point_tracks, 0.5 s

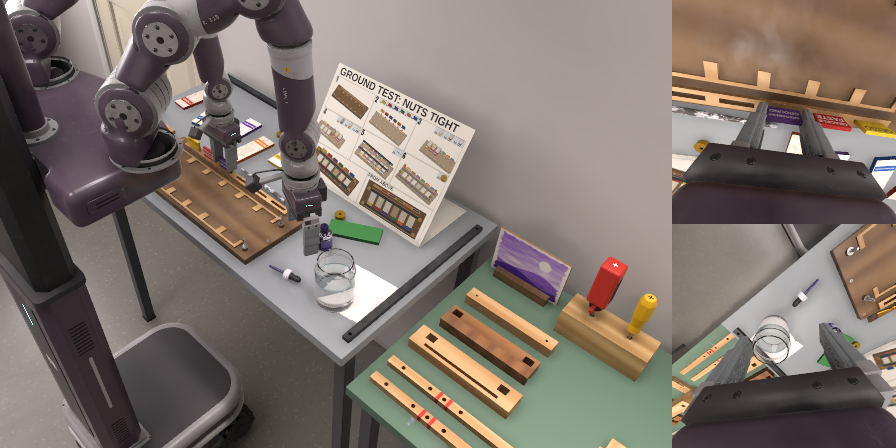R -67 14 1202, -2 73 68, -35 -64 68, 94. L -289 -163 1580, -4 74 67, -71 -49 51, 47. Base. Camera 1828, 2 -74 -68
0: (300.2, 183.0, 1.120)
1: (310.6, 249.6, 1.163)
2: (292.5, 212.1, 1.240)
10: (219.8, 120.8, 1.500)
11: (216.1, 154.7, 1.597)
12: (232.0, 166.0, 1.563)
base: (0.000, 0.000, 0.000)

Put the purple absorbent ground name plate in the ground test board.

0: (300.2, 183.0, 1.120)
1: (310.7, 249.5, 1.163)
2: (292.6, 212.1, 1.241)
10: (220.1, 121.6, 1.501)
11: (217.6, 156.3, 1.596)
12: (231.1, 165.9, 1.567)
